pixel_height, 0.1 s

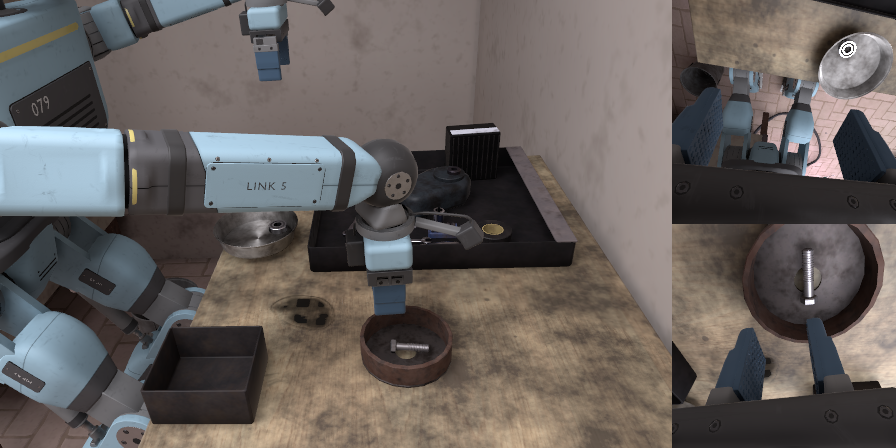R 37 436 550, 1 100 2, 1 2 -100, 38. L -127 242 972, 0 100 0, -6 0 -100, 94. Camera 519, -4 51 86, 100 7 0

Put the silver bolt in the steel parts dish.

R400316059499507500500 L274064278
